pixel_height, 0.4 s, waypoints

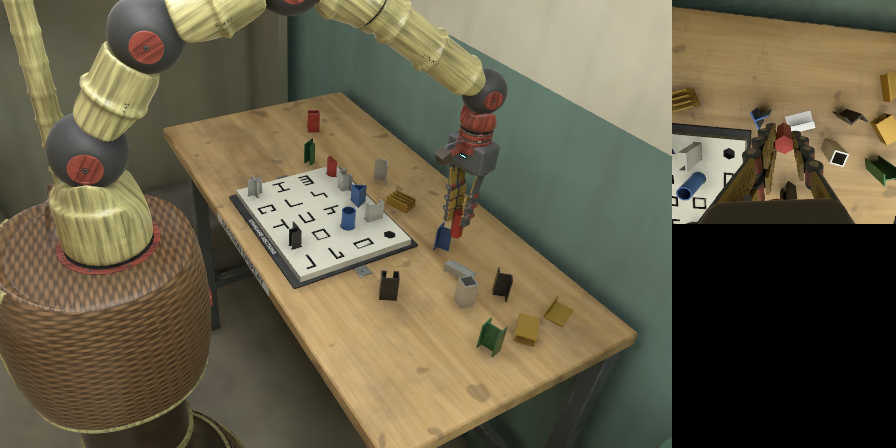R 294 744 1016, 1 100 -1, 61 -1 -79, 22. Base. Camera 876, 3 61 79, 100 -4 0

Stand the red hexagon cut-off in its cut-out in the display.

R400201119501514501478
